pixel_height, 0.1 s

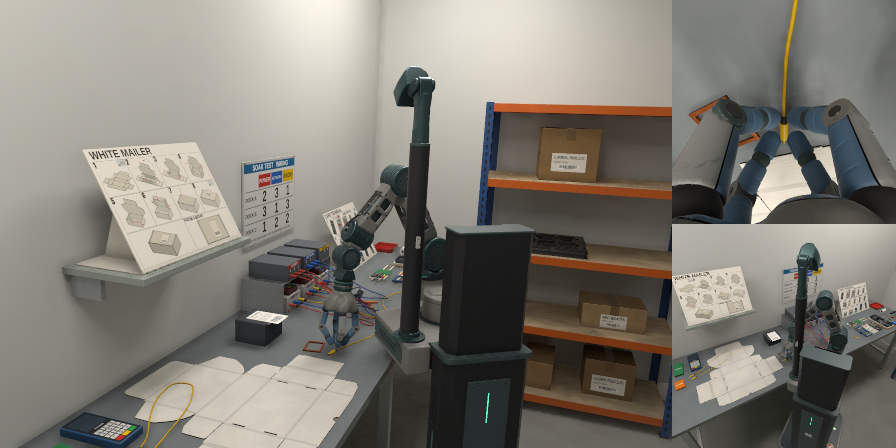R 24 692 1621, -8 99 -10, 13 -9 -99, 18, tips 0 -18 158, 19 0 158, 0 18 158, -19 0 157. Base. Camera 731, 1 20 98, 100 -3 0

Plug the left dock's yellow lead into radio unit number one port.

R336343025503500498501t500500500i500500500m500501500r500500500 B500500500
